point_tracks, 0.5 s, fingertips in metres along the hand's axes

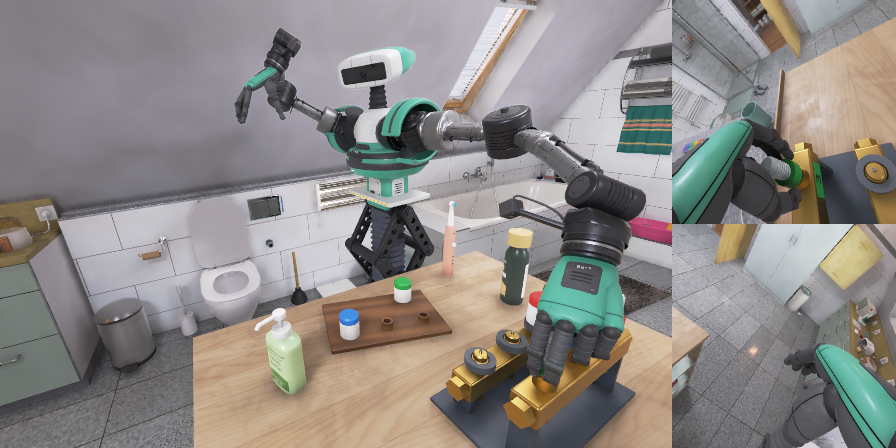R -212 -309 897, 7 94 34, -88 21 -41, 96, tips 15 -12 123, 21 106 124, 4 106 125, -13 107 122, -28 104 102. L 276 176 401, 6 94 33, 66 -29 69, 33, tips 14 -22 124, 25 -70 126, 7 -69 126, -10 -40 58, -22 -41 52. Base. Camera 1393, -7 -94 -34
0: (255.3, 70.6, 0.857)
1: (280.9, 114.9, 0.921)
2: (241.6, 117.8, 0.873)
3 thumb: (0.015, -0.012, 0.123)
4 index: (0.021, 0.106, 0.124)
5 middle: (0.004, 0.106, 0.125)
6 ring: (-0.013, 0.107, 0.122)
7 little: (-0.028, 0.104, 0.102)
10: (565.3, 276.7, 0.362)
11: (551.6, 346.9, 0.420)
12: (543.9, 370.9, 0.383)
13 thumb: (0.014, -0.022, 0.124)
14 index: (0.025, -0.070, 0.126)
15 middle: (0.007, -0.069, 0.126)
16 ring: (-0.010, -0.040, 0.058)
17 little: (-0.022, -0.041, 0.052)
base: (0.000, 0.000, 0.000)

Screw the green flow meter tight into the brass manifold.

0: (255.4, 70.6, 0.857)
1: (281.0, 114.9, 0.921)
2: (241.7, 117.8, 0.873)
10: (566.4, 277.4, 0.360)
11: (543.0, 344.1, 0.425)
12: (554.7, 375.3, 0.377)
13 thumb: (0.015, -0.022, 0.124)
14 index: (0.024, -0.072, 0.125)
15 middle: (0.007, -0.072, 0.125)
16 ring: (-0.010, -0.041, 0.063)
17 little: (-0.021, -0.040, 0.056)
